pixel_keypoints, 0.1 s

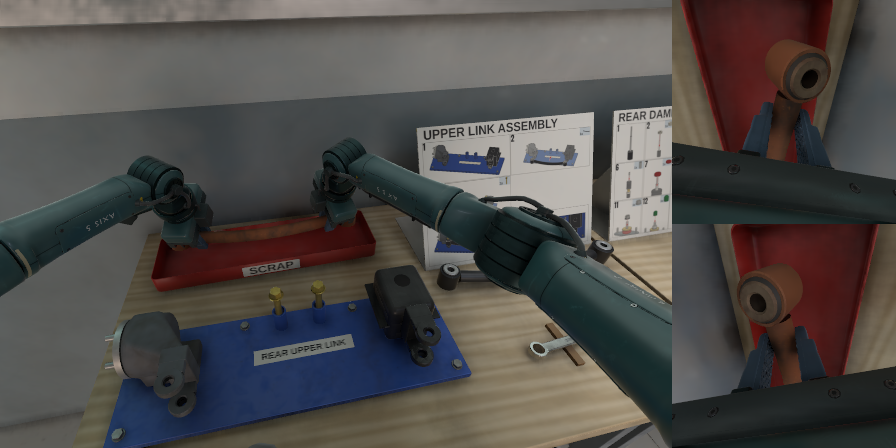R -20 -9 739, -17 47 87, 37 85 -39, 24. L -278 27 694, -1 45 89, -1 -89 45, 25. Base. Head -11 39. Camera 536, 0 -78 -63

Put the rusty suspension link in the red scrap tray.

R498463527488498518492510531 L349493531372525518369538535 E501500
